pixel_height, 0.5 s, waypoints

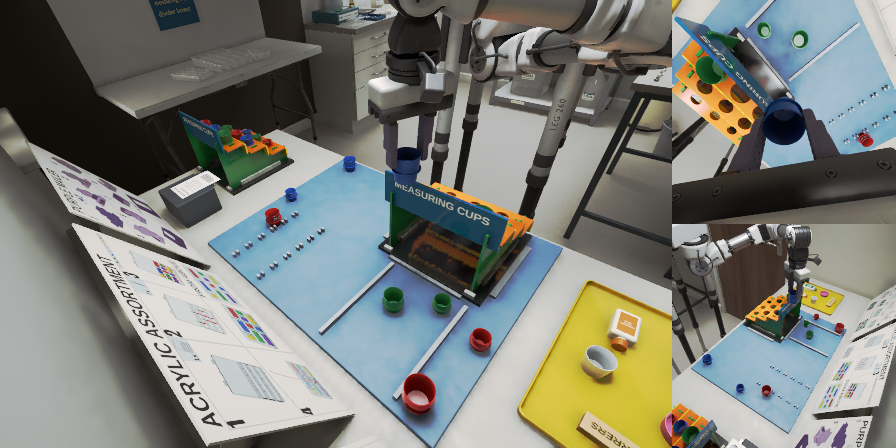R 88 274 469, -1 100 0, -94 -1 -33, 44. Base. Camera 554, -6 66 75, 100 9 0

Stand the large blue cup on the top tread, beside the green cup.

R450179216500560499495 B500500500
